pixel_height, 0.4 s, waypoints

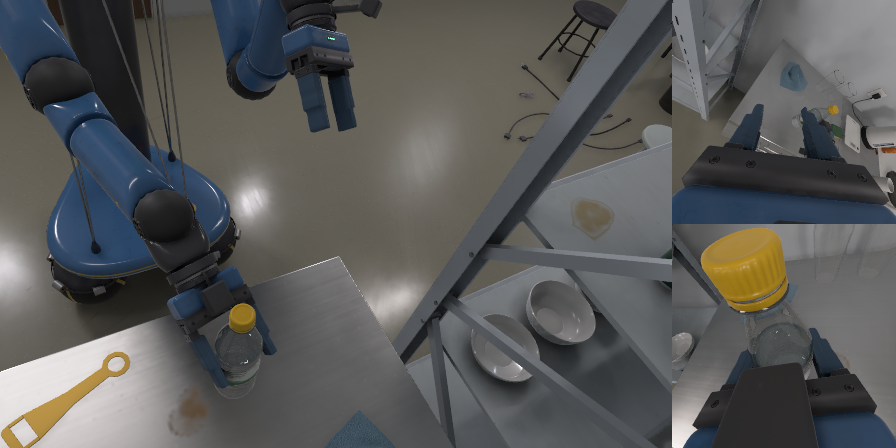R 7 663 270, 58 48 -66, -76 0 -65, 67. L 88 454 544, 33 59 -73, -67 -40 -63, 56. Camera 763, 16 77 62, 98 -20 0

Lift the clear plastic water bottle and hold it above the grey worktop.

R245347144499500500490 L332120309
